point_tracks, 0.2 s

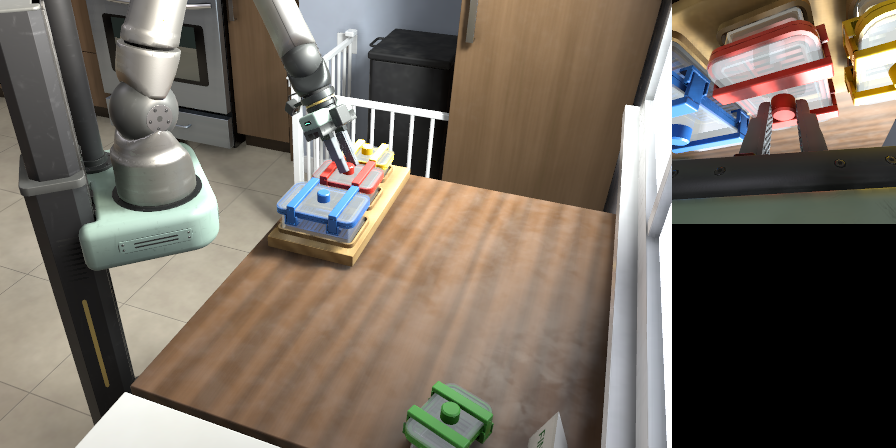R 23 -120 1260, 40 89 22, 60 -43 67, 23. Base. Camera 686, 1 -84 -55
0: (322.1, 106.8, 1.235)
1: (340.0, 166.7, 1.246)
2: (352.6, 158.9, 1.275)
base: (0.000, 0.000, 0.000)

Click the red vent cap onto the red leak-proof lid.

0: (321.8, 105.0, 1.232)
1: (343.0, 162.9, 1.252)
2: (348.9, 159.3, 1.265)
